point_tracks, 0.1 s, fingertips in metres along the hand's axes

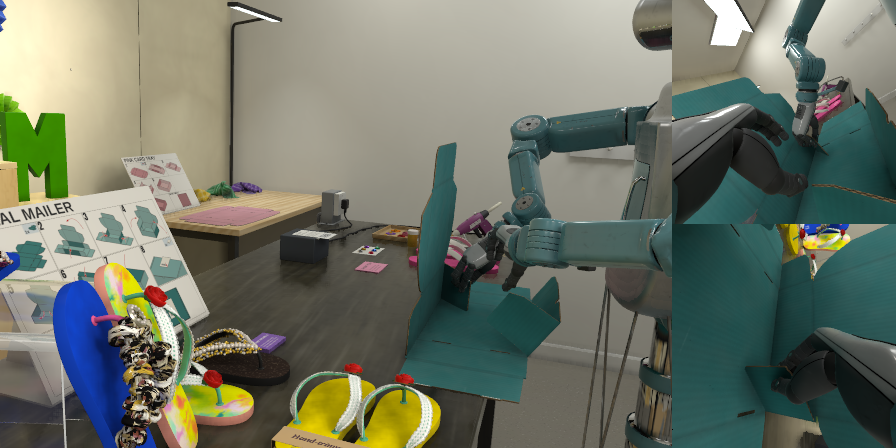R 288 140 1354, -33 76 56, -82 6 -57, 0, tips 15 39 123, 22 51 126, 6 50 124. L 313 87 1126, -11 68 72, 8 73 -68, 57, tips 16 -11 124, 21 -83 125, 4 -84 125. Base. Camera 1337, 4 -98 -19
0: (486.6, 245.5, 1.286)
1: (464.8, 283.9, 1.359)
2: (458.6, 285.0, 1.348)
3 thumb: (0.015, 0.039, 0.123)
4 index: (0.022, 0.051, 0.126)
5 middle: (0.006, 0.050, 0.124)
10: (521.5, 225.8, 1.039)
11: (506.1, 285.2, 1.100)
12: (495.1, 253.3, 1.152)
13 thumb: (0.016, -0.011, 0.124)
14 index: (0.021, -0.083, 0.125)
15 middle: (0.004, -0.084, 0.125)
base: (0.000, 0.000, 0.000)

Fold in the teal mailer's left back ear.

0: (486.0, 249.2, 1.290)
1: (465.1, 287.6, 1.363)
2: (459.0, 288.8, 1.352)
3 thumb: (0.020, 0.072, 0.105)
4 index: (0.018, 0.024, 0.111)
5 middle: (0.005, 0.041, 0.119)
10: (505.1, 208.1, 1.032)
11: (487.1, 266.4, 1.096)
12: (475.5, 237.2, 1.142)
13 thumb: (0.016, -0.016, 0.124)
14 index: (0.021, -0.079, 0.125)
15 middle: (0.004, -0.082, 0.125)
